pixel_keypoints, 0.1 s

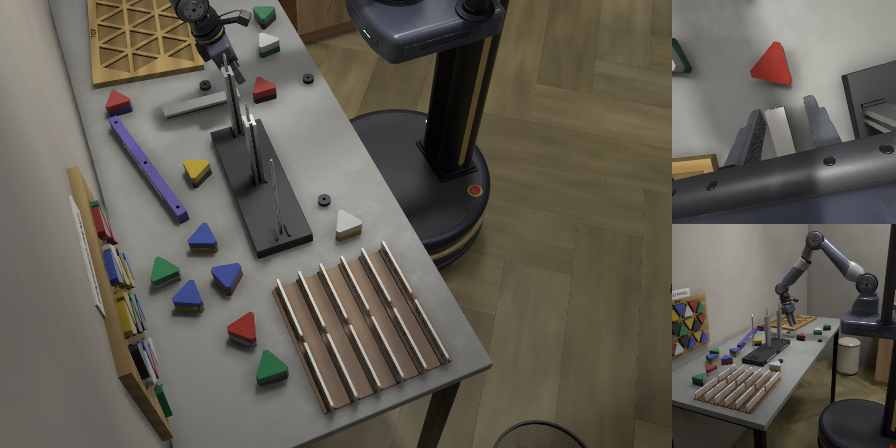R -227 -349 1547, 31 45 83, 37 75 -55, 43. Base. Camera 1167, -1 -57 -82

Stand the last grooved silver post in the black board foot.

R354235515381269513388294514 B500500500
